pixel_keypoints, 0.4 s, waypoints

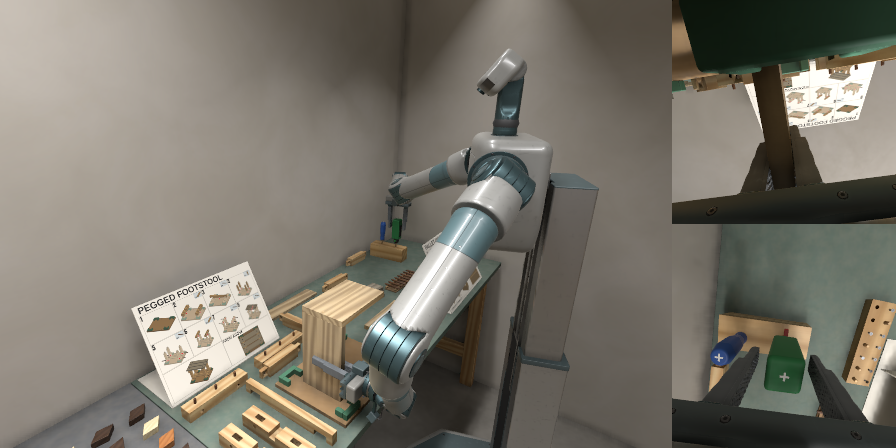R 326 14 2058, -1 95 30, 83 17 -53, 70. L -48 388 1109, -80 -20 56, -60 23 -77, 18. Base. Camera 823, 1 -95 -31

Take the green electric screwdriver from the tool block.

R560490510551519510566524511 L517725500481702507485696494 B500500500
